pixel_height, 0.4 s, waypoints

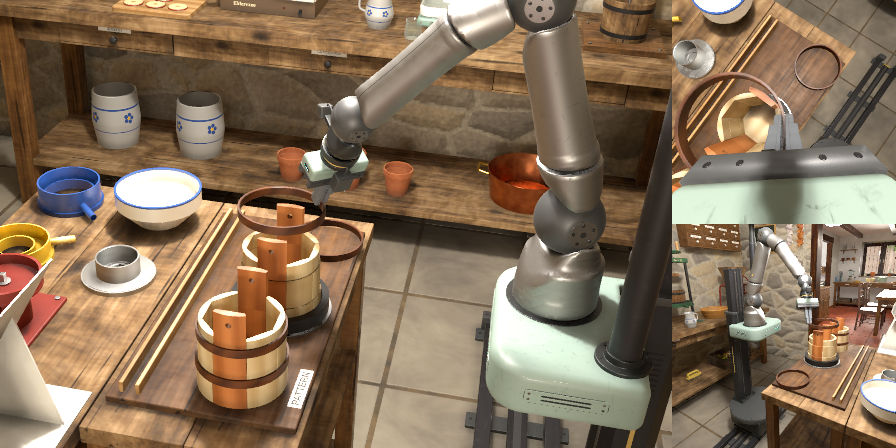R 4 800 1471, -23 88 41, 88 0 48, 4. Base. Camera 1042, 2 50 86, 100 -4 0

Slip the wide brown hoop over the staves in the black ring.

R320202232502502498496 B500500500
